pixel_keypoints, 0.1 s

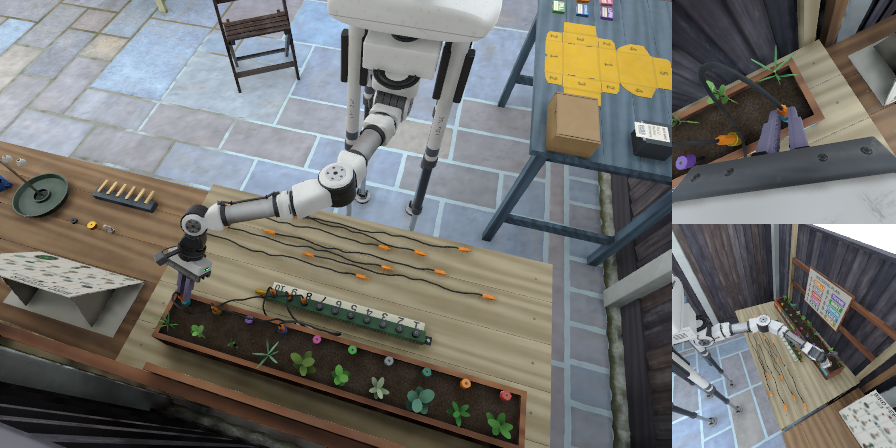R -412 186 1048, -30 87 38, -86 -42 28, 12. Base. Camera 1151, -2 -50 -86

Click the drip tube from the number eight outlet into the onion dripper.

R356546505352604507347599503 B500500500
